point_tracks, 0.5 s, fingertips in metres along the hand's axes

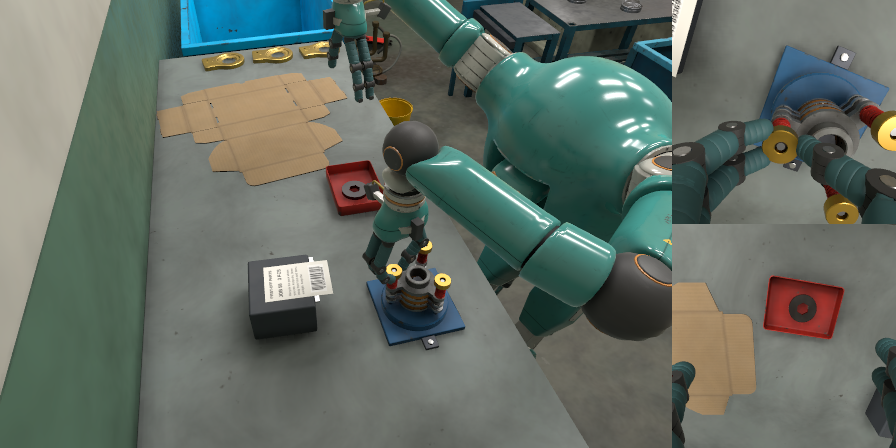R 23 -292 935, 1 72 70, 41 63 -66, 126, tips 0 -75 146, 12 74 147, -12 74 147. L 97 72 778, 0 72 69, 85 -36 38, 15, tips 0 16 144, 12 -16 146, -12 -16 146. Base. Camera 715, -1 -72 -70
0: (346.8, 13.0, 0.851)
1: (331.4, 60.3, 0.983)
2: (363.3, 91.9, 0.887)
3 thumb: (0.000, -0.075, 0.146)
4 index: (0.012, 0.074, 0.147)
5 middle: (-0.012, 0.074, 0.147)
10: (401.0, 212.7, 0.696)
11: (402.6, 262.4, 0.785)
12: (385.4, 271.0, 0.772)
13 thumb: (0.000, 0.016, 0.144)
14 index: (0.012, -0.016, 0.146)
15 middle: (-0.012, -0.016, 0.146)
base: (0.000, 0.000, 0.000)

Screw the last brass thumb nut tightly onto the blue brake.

0: (346.6, 13.0, 0.852)
1: (331.3, 60.3, 0.983)
2: (363.1, 91.8, 0.887)
10: (402.1, 212.3, 0.695)
11: (401.1, 265.3, 0.779)
12: (389.0, 266.6, 0.777)
13 thumb: (0.000, -0.017, 0.123)
14 index: (0.012, 0.012, 0.132)
15 middle: (-0.012, 0.012, 0.133)
